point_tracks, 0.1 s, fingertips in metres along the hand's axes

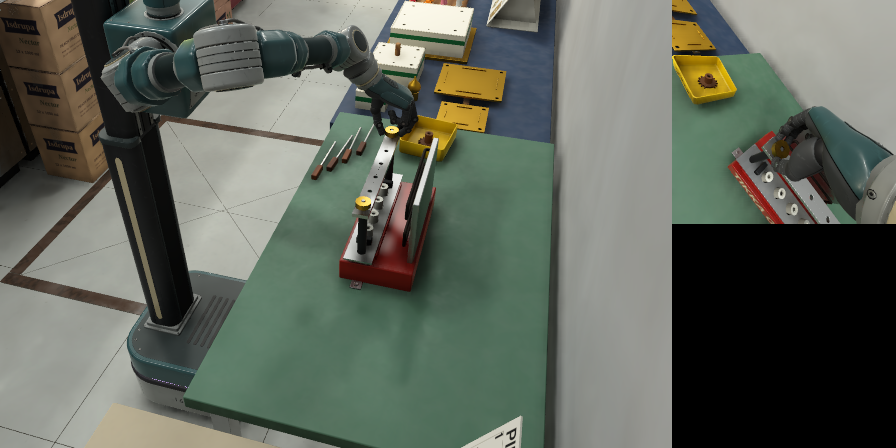R 121 -207 1356, 0 77 64, 99 -7 8, 25, tips 15 26 125, 24 65 126, 6 67 126, -10 40 66, -22 39 59. Base. Camera 918, 1 -76 -65
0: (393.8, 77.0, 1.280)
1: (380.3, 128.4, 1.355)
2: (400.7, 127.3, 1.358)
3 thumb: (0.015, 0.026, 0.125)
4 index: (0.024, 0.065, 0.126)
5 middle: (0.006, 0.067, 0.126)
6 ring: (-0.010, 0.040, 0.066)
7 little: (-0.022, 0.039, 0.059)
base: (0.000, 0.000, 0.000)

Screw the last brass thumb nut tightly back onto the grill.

0: (394.7, 76.8, 1.280)
1: (384.8, 126.4, 1.360)
2: (396.9, 128.9, 1.352)
3 thumb: (0.017, 0.044, 0.120)
4 index: (0.022, 0.058, 0.123)
5 middle: (0.006, 0.056, 0.122)
6 ring: (-0.010, 0.040, 0.063)
7 little: (-0.021, 0.039, 0.056)
